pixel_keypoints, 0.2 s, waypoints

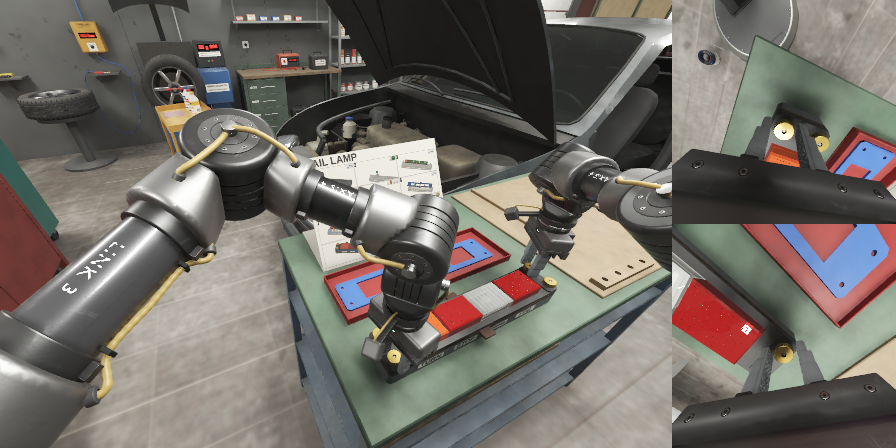R 475 102 692, 0 81 59, 17 -58 80, 34. L 105 238 508, 0 81 59, -58 -48 66, 34. Base. Camera 556, 0 -81 -59

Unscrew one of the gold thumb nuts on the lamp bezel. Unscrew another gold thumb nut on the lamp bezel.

R713502500690570507693553494 L566633499554675507561718491 B500500500
